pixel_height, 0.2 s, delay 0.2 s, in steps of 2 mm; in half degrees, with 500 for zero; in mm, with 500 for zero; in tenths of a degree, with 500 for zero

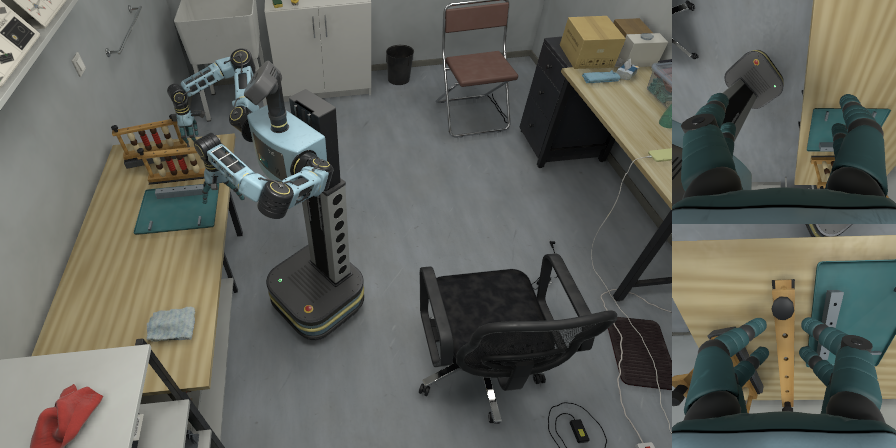R -723 1253 1720, -1 100 0, 7 0 -100, 35, tips 19 -26 131, 19 26 131, -19 26 131, -19 -26 131. L -463 1135 1203, 0 100 0, -100 0 -8, 112, tips 19 66 131, 19 -66 131, -19 -66 131, -19 66 131. Base. Camera 2262, -4 74 68, 100 5 0

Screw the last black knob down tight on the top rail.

R166138504500497500499t500500500i500500500m500500500r500500500 L222194563500500500500 B500500500
